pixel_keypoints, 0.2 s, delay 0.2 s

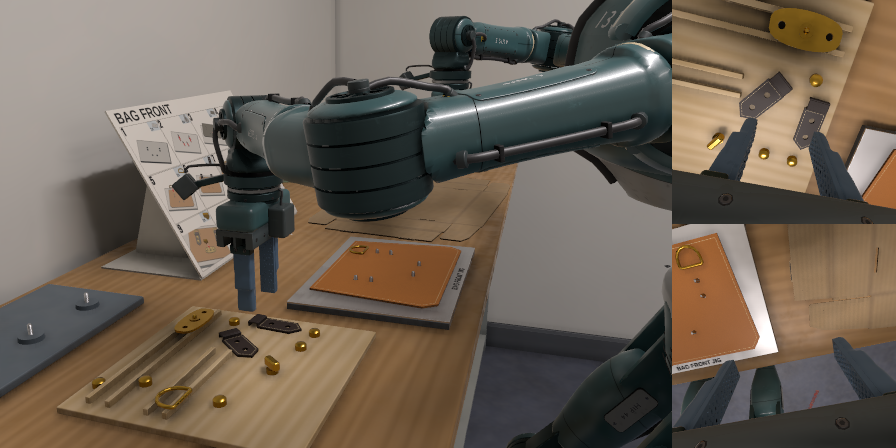R 196 -116 1116, 0 96 28, 30 -27 91, 92. L -97 84 783, 0 96 28, 32 -26 91, 52. Base. Camera 371, -1 -96 -28

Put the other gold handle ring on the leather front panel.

R612298500 L368491377391628387358667377 B500500500
